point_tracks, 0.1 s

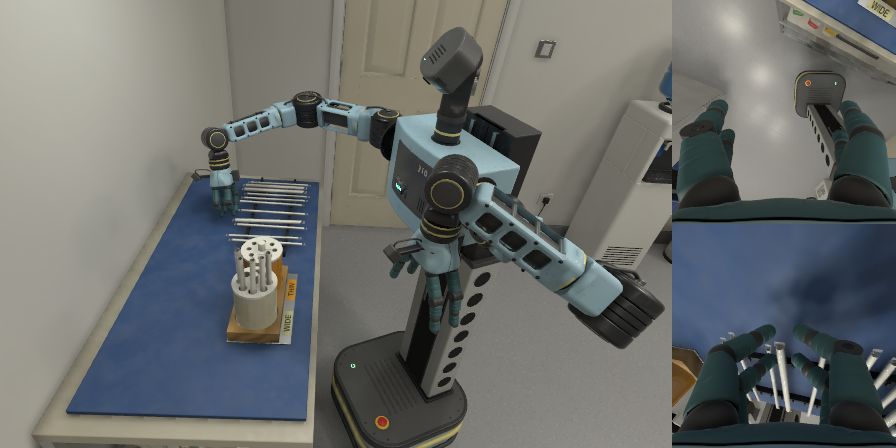R -334 -43 1283, 9 93 35, 2 -35 93, 16, tips 19 -16 131, 19 16 131, -19 16 131, -19 -17 131. L 149 121 714, -7 81 58, -39 -56 73, 112, tips 19 66 131, 19 -66 131, -19 -66 131, -19 66 131. Base. Camera 795, 7 -81 -58
0: (220.2, 171.5, 1.241)
1: (225.9, 211.2, 1.266)
2: (229.0, 207.4, 1.300)
3: (0.019, -0.016, 0.131)
4: (0.019, 0.016, 0.131)
5: (-0.019, 0.016, 0.131)
6: (-0.019, -0.017, 0.131)
10: (436.0, 238.6, 0.644)
11: (402.2, 268.9, 0.762)
12: (443.6, 321.3, 0.666)
13: (0.019, 0.066, 0.131)
14: (0.019, -0.066, 0.131)
15: (-0.019, -0.066, 0.131)
16: (-0.019, 0.066, 0.131)
base: (0.000, 0.000, 0.000)

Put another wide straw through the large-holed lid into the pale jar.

0: (220.4, 172.4, 1.242)
1: (225.9, 212.1, 1.265)
2: (229.0, 208.4, 1.300)
4: (0.019, 0.017, 0.131)
